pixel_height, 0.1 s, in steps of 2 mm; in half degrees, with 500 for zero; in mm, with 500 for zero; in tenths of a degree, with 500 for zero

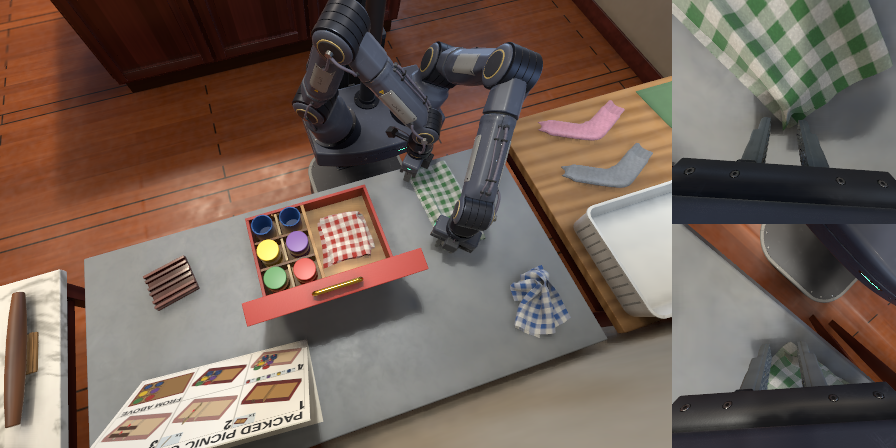R 212 911 539, 0 100 0, 46 0 89, 30. L 292 911 303, 0 100 0, 89 0 -46, 30. Base. Camera 1730, -2 93 38, 100 2 0

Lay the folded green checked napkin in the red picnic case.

R409172411500500500500 L444244411500500500500 B500500500
